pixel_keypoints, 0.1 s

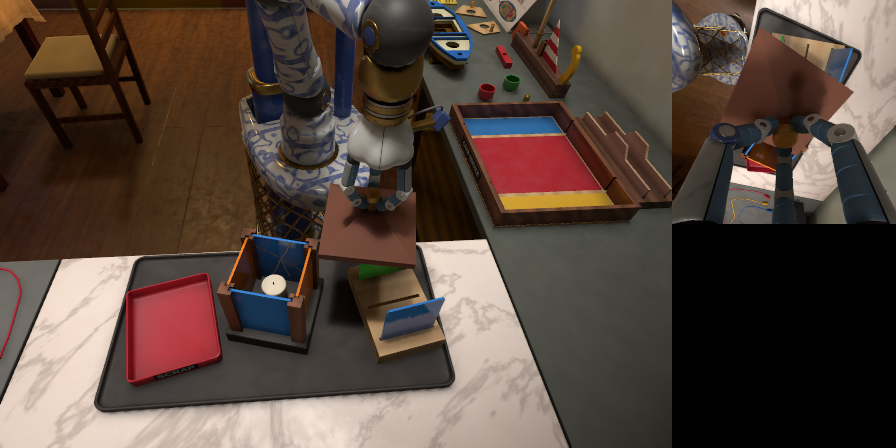R 55 -40 617, -3 65 76, -10 76 -65, 13, tips 0 -14 145, 13 8 145, -12 7 146. Base. Camera 737, 3 -64 -76

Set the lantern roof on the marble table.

R581359524567448513567462527t500513493i482490489m518489488 B500500500
